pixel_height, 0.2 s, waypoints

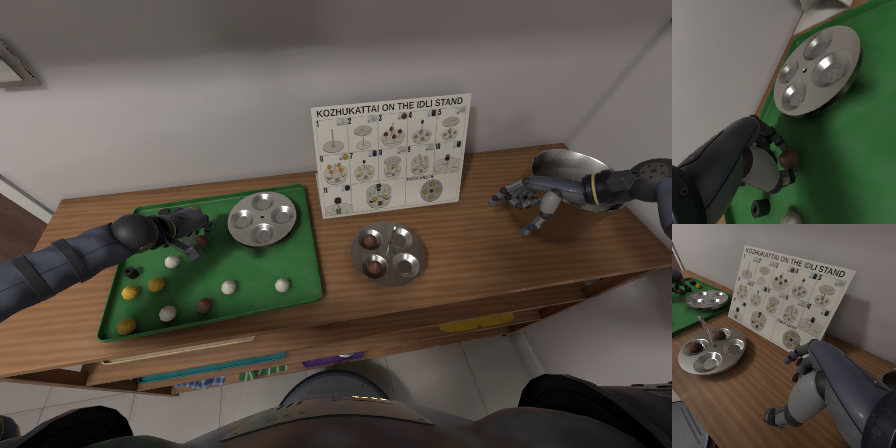R 393 489 365, -45 87 -22, -44 0 90, 52, tips 15 1 124, 15 92 125, 6 44 74, -10 40 66, -22 39 60. L -358 608 375, -19 98 7, -35 0 -94, 14, tips 15 -26 124, 16 -67 125, 6 -44 69, -10 -40 61, -21 -39 55. Base. Head -3 55. Camera 641, 0 82 57, 100 0 0

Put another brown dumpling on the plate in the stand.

R508215152500500500501t500500500i500500500m500500500r499500499l500500500 L207238053500504500486t501493498i501507498m500500498r500500498l500500498 B500500500
